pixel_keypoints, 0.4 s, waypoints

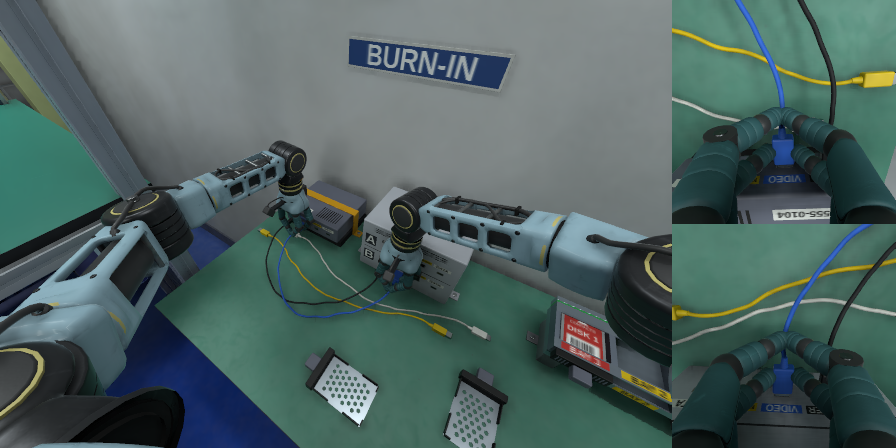R 137 137 612, -2 74 67, -87 -35 36, 0, tips 19 -2 131, 19 6 132, -19 14 131, -19 -15 130. L -115 11 743, -1 73 68, -79 -43 45, 0, tips 19 2 131, 19 -7 132, -19 -15 131, -19 14 130. Base. Camera 576, 0 -72 -69

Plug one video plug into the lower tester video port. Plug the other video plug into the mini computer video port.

R569527518564581514553575518t500535469i500452446m500451453r500548455 L459450514461498513466501513t500463467i500548448m500549455r500454457 B500500500
